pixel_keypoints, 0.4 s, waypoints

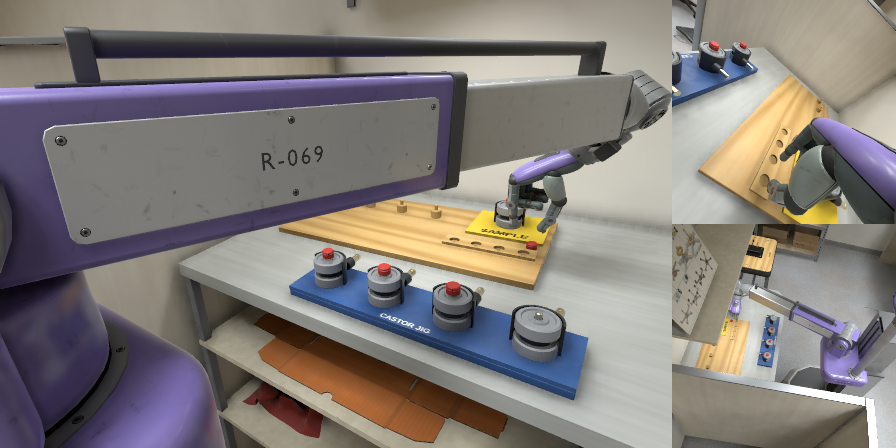R 332 -3 691, 6 92 38, -81 -18 56, 13, tips 15 25 122, 16 70 123, 7 36 87, -9 32 78, -18 32 70. Base. Camera 365, -7 -92 -39

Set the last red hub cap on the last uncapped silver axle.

R708396546710496543687491546t499500500i500499500m500500500r501499499l500500501 B500500500
